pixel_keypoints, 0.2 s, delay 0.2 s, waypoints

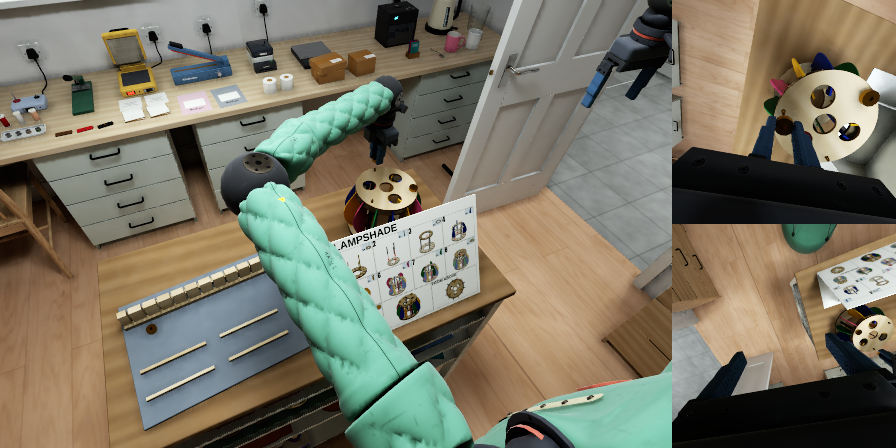R 587 -272 829, -3 65 76, -95 21 -23, 110. L 120 -199 1154, -3 65 76, 48 68 -56, 23. Base. Camera 970, 3 -65 -76

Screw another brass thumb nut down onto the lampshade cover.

R808225501 L543359518541412520534404513 B500500500
